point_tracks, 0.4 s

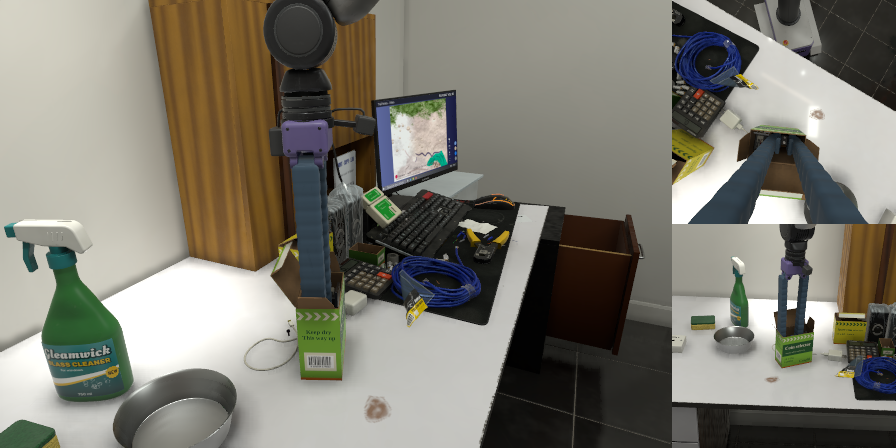R -26 152 681, 4 94 33, -8 33 -94, 15. Camera 449, -3 -94 -34
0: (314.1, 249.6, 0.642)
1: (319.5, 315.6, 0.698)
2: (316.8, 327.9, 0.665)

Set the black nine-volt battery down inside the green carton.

0: (314.9, 260.9, 0.646)
1: (319.6, 327.3, 0.697)
2: (318.2, 334.9, 0.678)
